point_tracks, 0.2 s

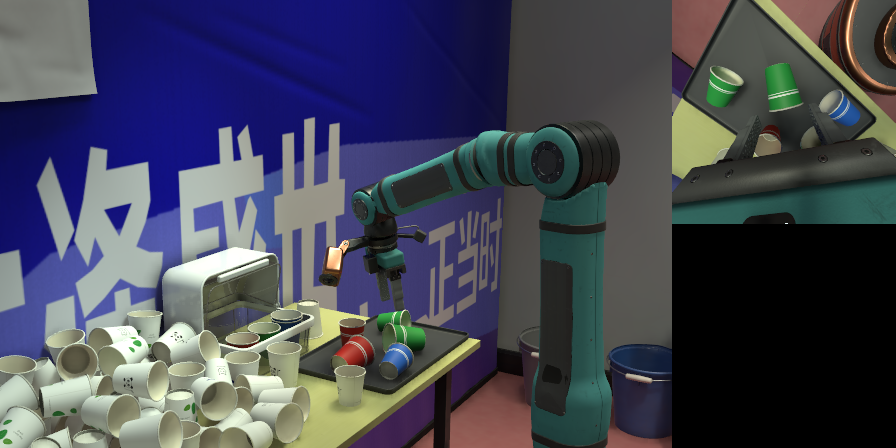R 123 167 1966, 17 95 27, 34 20 -92, 67. Camera 1462, 0 -97 -23
0: (382.3, 247.9, 1.933)
1: (383.1, 293.6, 2.006)
2: (398.9, 304.8, 1.926)

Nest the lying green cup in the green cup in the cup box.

0: (371.4, 256.3, 1.928)
1: (378.3, 299.3, 2.006)
2: (394.1, 311.0, 1.926)
